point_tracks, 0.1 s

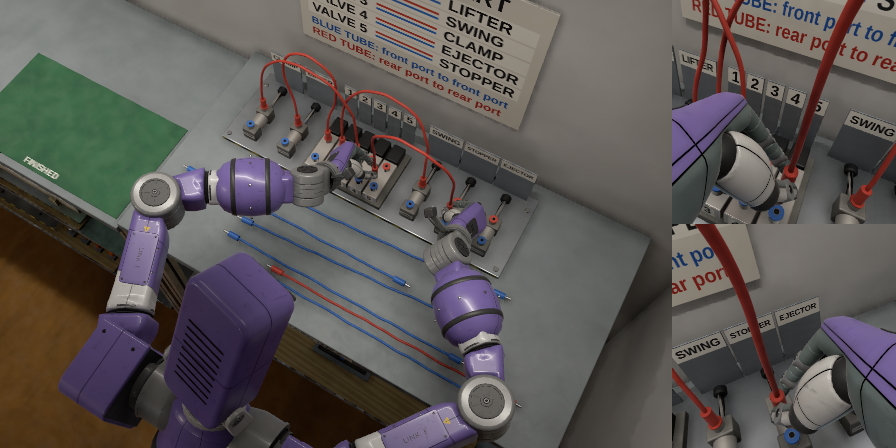R 246 -35 1507, -28 -23 93, 92 -34 19, 1, tips 12 36 125, 17 59 127, 6 45 63, -10 43 56. L 82 -121 1555, 71 27 66, 9 88 -46, 1, tips 12 -36 124, 15 -59 127, 6 -45 62, -11 -43 56. Base. Camera 1482, -3 -44 -90
0: (475.4, 219.6, 1.395)
1: (445.3, 208.4, 1.505)
2: (453.9, 205.1, 1.509)
3: (0.012, 0.036, 0.125)
4: (0.017, 0.059, 0.127)
5: (0.006, 0.045, 0.063)
6: (-0.010, 0.043, 0.056)
10: (333.6, 150.4, 1.476)
11: (372.4, 172.5, 1.550)
12: (371.3, 164.5, 1.560)
13: (0.012, -0.036, 0.124)
14: (0.015, -0.059, 0.127)
15: (0.006, -0.045, 0.062)
16: (-0.011, -0.043, 0.056)
base: (0.000, 0.000, 0.000)

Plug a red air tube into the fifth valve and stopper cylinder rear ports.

0: (477.7, 211.1, 1.409)
1: (450.4, 199.8, 1.521)
2: (458.9, 197.3, 1.524)
3: (0.016, 0.054, 0.119)
4: (0.019, 0.041, 0.121)
10: (340.7, 145.1, 1.488)
11: (378.6, 164.9, 1.565)
12: (376.8, 157.5, 1.574)
13: (0.016, -0.056, 0.116)
14: (0.019, -0.038, 0.119)
